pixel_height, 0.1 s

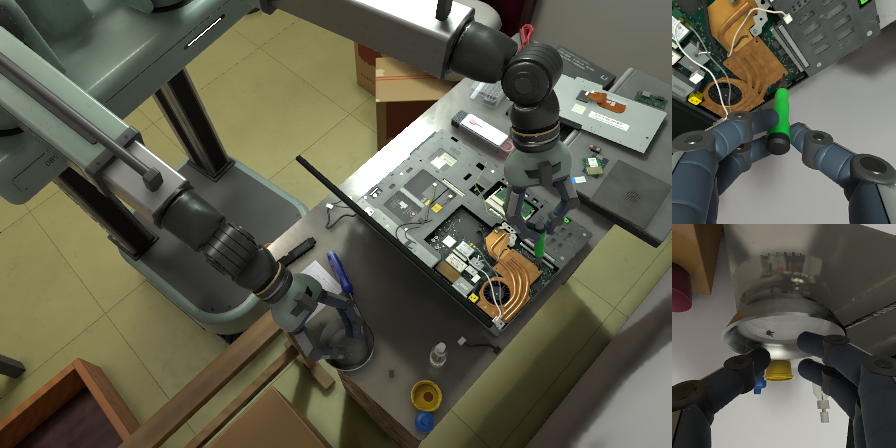R -60 792 220, 61 71 -36, 50 1 87, 20, tips 0 -19 146, 12 18 147, -12 18 147. L 249 695 360, 19 88 -43, 98 -17 10, 7, tips 0 11 145, 12 -12 146, -12 -13 146. Camera 828, -8 87 48, 100 10 0

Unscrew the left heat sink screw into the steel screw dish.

R345340036t500500500i500500500m500500500 L539228128493462506493t500485493i500508498m500516493
